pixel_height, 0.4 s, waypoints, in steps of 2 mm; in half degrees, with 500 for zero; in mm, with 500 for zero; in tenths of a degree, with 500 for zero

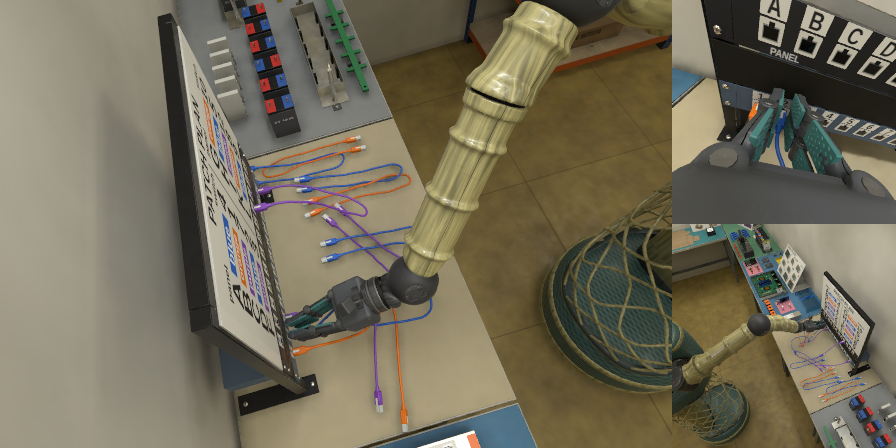R -161 807 206, -90 35 -25, -26 0 96, 13. Base. Camera 1757, -10 88 46, 99 12 0

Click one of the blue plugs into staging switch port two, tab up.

R293329473499500501487 B500500500
